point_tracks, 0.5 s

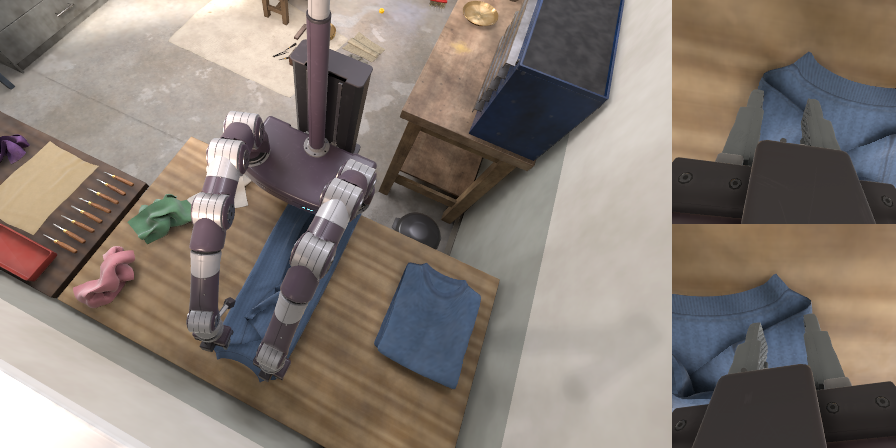R -363 369 948, -13 57 81, -97 -25 3, 36. L -196 444 930, -18 56 81, -90 -43 11, 37. Base. Camera 1884, 7 -36 -93
0: (210.7, 330.1, 0.851)
1: (227.2, 343.6, 0.947)
2: (209.9, 338.8, 0.948)
10: (271.2, 360.0, 0.833)
11: (262.8, 363.4, 0.933)
12: (279.1, 372.4, 0.927)
base: (0.000, 0.000, 0.000)

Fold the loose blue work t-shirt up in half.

0: (213.7, 330.0, 0.876)
1: (229.5, 343.3, 0.972)
2: (212.6, 338.9, 0.974)
10: (272.4, 359.5, 0.858)
11: (263.8, 363.1, 0.957)
12: (279.8, 371.8, 0.951)
